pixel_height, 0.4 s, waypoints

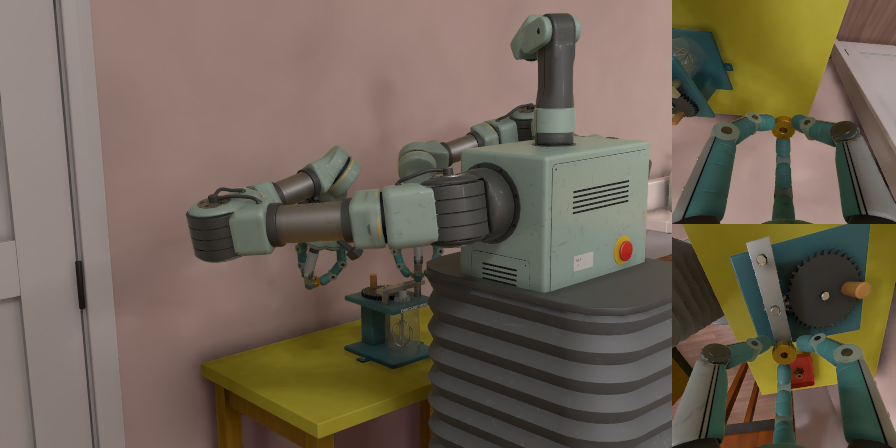R 165 479 1815, 0 100 0, 6 0 100, 34, tips 0 -25 146, 22 12 146, -21 13 146. L -55 432 1613, -21 92 33, -33 25 -91, 21, tips 0 18 146, 16 -11 146, -15 -10 146. Base. Camera 661, -1 20 98, 100 3 0

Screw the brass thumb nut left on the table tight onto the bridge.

R416271182500384500501t500501500i500500500m500500500 L312277229500500500485t500493497i489505494m510506495 B500500500
